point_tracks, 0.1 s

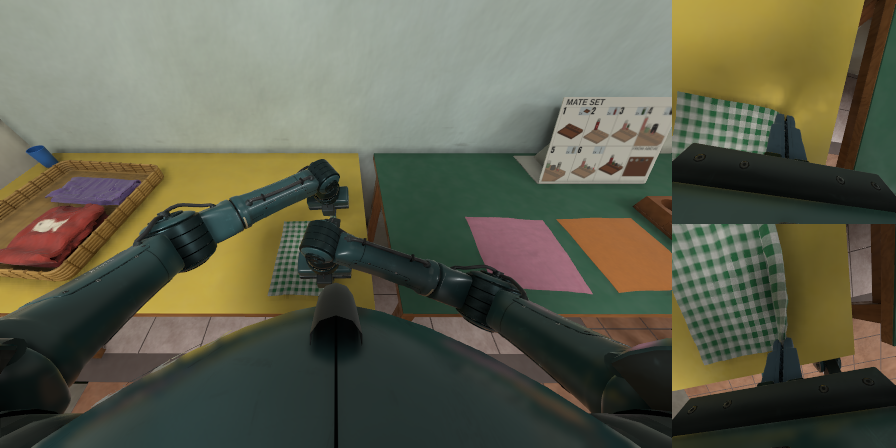R -20 138 571, 3 52 86, 100 -2 -2, 2. L -13 -38 715, 8 34 94, 100 -4 -7, 2. Base. Head 0 50. Camera 587, 0 -64 -77
0: (323.5, 259.8, 0.468)
1: (322.6, 277.9, 0.571)
2: (331.3, 277.8, 0.571)
10: (326.3, 193.5, 0.602)
11: (334.2, 210.9, 0.714)
12: (327.3, 211.2, 0.716)
base: (0.000, 0.000, 0.000)
head: (0.000, 0.871)

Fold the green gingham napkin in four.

0: (310.4, 257.8, 0.462)
1: (313.1, 276.5, 0.565)
2: (321.1, 276.3, 0.564)
10: (315.5, 191.6, 0.597)
11: (325.8, 209.3, 0.709)
12: (319.4, 209.7, 0.710)
head: (0.000, 0.869)
